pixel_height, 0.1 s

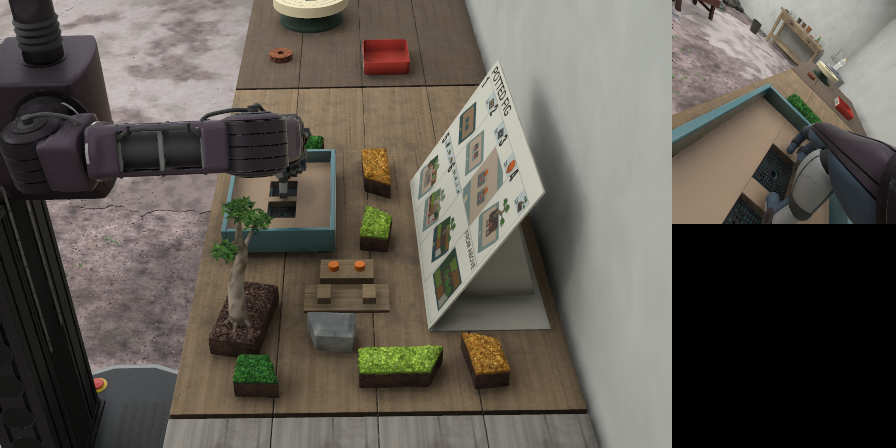R -120 923 1370, 0 100 0, -2 0 100, 35, tips 13 7 94, 13 72 94, 5 37 61, -9 33 52, -19 34 47. Base. Camera 957, -1 59 80, 100 2 0

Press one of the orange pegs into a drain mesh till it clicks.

R282182045500500500501t500500500i500500500m500500501r500500502l500499500
